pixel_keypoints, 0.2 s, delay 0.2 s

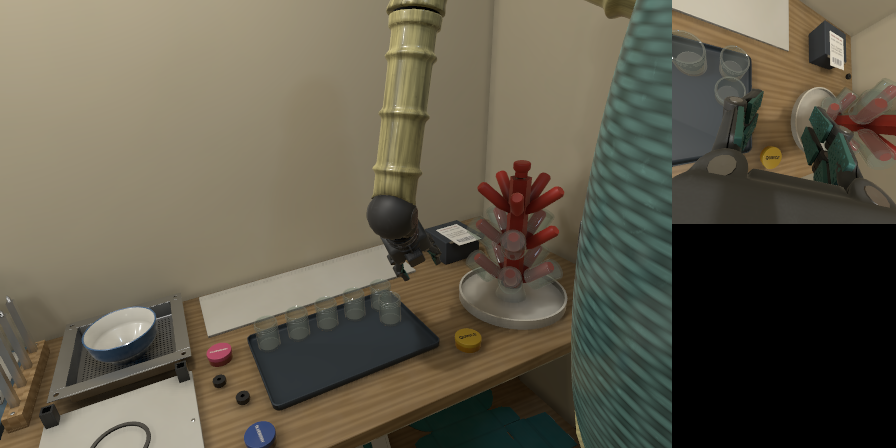R 176 80 953, 34 42 84, 87 -48 -12, 63. Camera 673, -9 -90 -42

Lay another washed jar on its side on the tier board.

R558546522540573528576560535
